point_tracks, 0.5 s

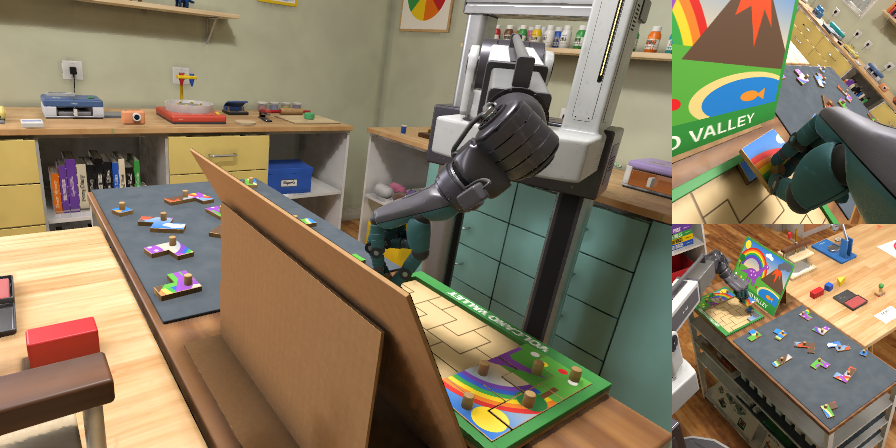R 73 69 624, -12 94 33, -86 -27 43, 5, tips 15 39 122, 23 61 123, 6 58 122, -8 30 72, -17 31 64. Base. Camera 360, 9 -94 -34
0: (405.1, 188.1, 0.584)
1: (398.3, 277.7, 0.619)
2: (381.1, 271.7, 0.630)
3: (0.015, 0.039, 0.122)
4: (0.023, 0.061, 0.123)
5: (0.006, 0.058, 0.122)
6: (-0.008, 0.030, 0.072)
7: (-0.017, 0.031, 0.064)
base: (0.000, 0.000, 0.000)

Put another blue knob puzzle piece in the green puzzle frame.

0: (469.7, 229.3, 0.520)
1: (456.4, 326.5, 0.554)
2: (440.8, 319.8, 0.565)
3: (0.015, 0.042, 0.121)
4: (0.023, 0.059, 0.123)
5: (0.006, 0.057, 0.122)
6: (-0.009, 0.030, 0.072)
7: (-0.017, 0.032, 0.065)
